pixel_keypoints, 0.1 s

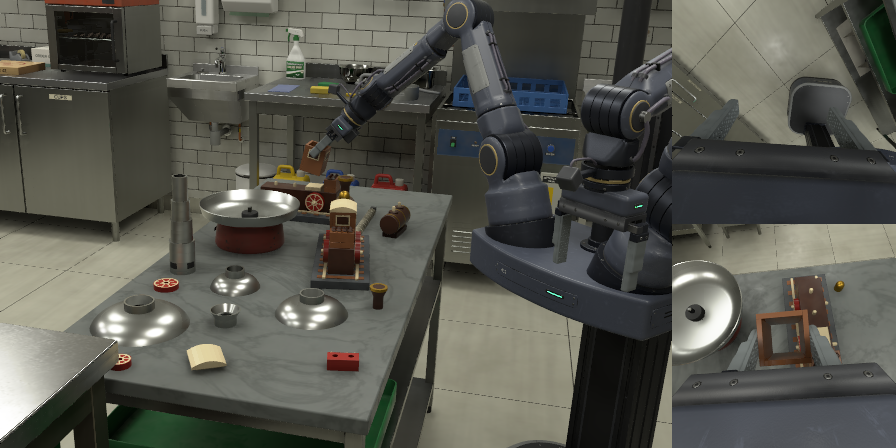R -48 -199 2036, -69 61 40, 26 -31 92, 56. L 366 62 1085, -3 95 31, -54 -28 79, 110. Base. Camera 1441, 3 -95 -31

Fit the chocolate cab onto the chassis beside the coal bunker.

R506344520476396522482388517 L766443500
